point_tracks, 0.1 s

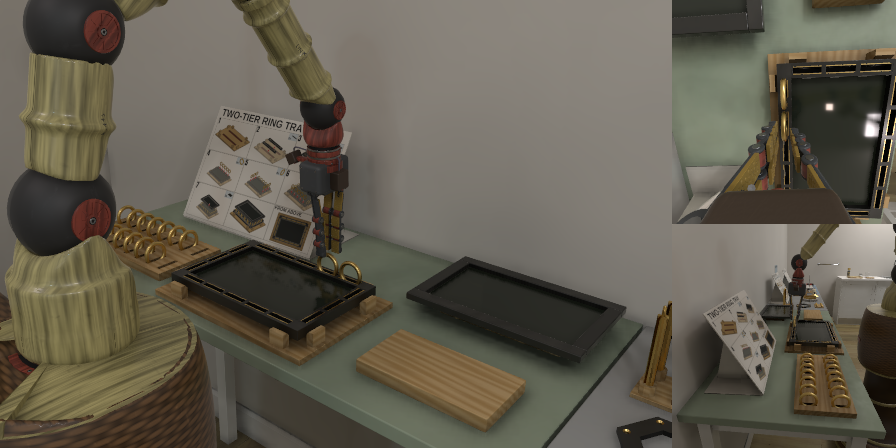R -19 40 1369, 2 91 41, -63 33 -71, 19. Base. Camera 635, 2 -93 -37
0: (323.8, 186.8, 1.320)
1: (331.5, 239.8, 1.383)
2: (319.0, 246.8, 1.356)
base: (0.000, 0.000, 0.000)

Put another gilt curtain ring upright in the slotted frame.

0: (306.8, 173.4, 1.328)
1: (314.3, 225.8, 1.396)
2: (302.6, 234.1, 1.361)
